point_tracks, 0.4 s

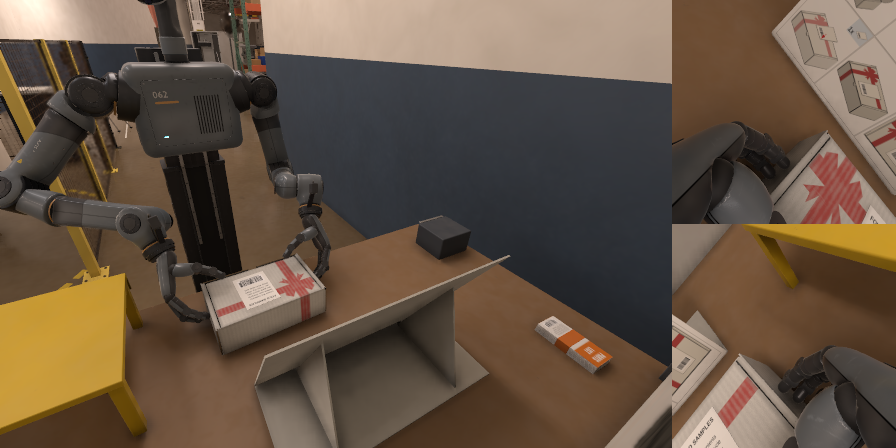R -278 158 688, 88 36 31, -25 91 -34, 74, tips 17 2 123, 28 91 125, 6 93 125, -17 92 121. L -87 103 787, -51 74 -43, -76 -63 -19, 73, tips 17 -2 124, 28 -91 125, 6 -92 125, -17 -91 121. Base. Camera 563, 2 -87 -50
0: (152.7, 277.5, 0.651)
1: (218.0, 273.5, 0.704)
2: (201.6, 315.1, 0.672)
3: (0.017, 0.002, 0.123)
4: (0.028, 0.091, 0.125)
5: (0.006, 0.093, 0.125)
6: (-0.017, 0.092, 0.121)
10: (325.6, 228.0, 0.839)
11: (286.5, 252.1, 0.779)
12: (315.0, 274.2, 0.796)
13: (0.017, -0.002, 0.124)
14: (0.028, -0.091, 0.125)
15: (0.006, -0.092, 0.125)
16: (-0.017, -0.091, 0.121)
base: (0.000, 0.000, 0.000)

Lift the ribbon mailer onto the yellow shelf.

0: (160.2, 275.3, 0.657)
1: (223.5, 273.6, 0.708)
2: (209.6, 310.0, 0.679)
3: (0.016, 0.001, 0.123)
5: (0.006, 0.091, 0.124)
6: (-0.016, 0.091, 0.121)
10: (320.8, 229.2, 0.832)
11: (282.6, 254.8, 0.773)
12: (307.9, 274.6, 0.788)
14: (0.027, -0.091, 0.125)
15: (0.006, -0.091, 0.125)
16: (-0.016, -0.091, 0.121)
